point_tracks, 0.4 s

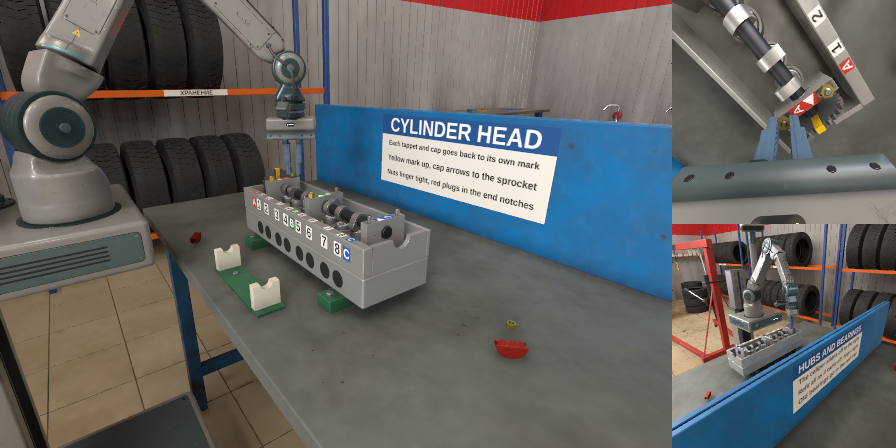R -101 -131 911, 1 94 35, -100 2 -1, 12. Base. Camera 1156, -1 -94 -34
0: (290.0, 116.6, 0.870)
1: (299.4, 168.3, 0.911)
2: (286.0, 168.5, 0.911)
base: (0.000, 0.000, 0.000)

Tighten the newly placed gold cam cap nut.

0: (290.0, 117.6, 0.870)
1: (296.2, 169.7, 0.907)
2: (289.5, 168.9, 0.917)
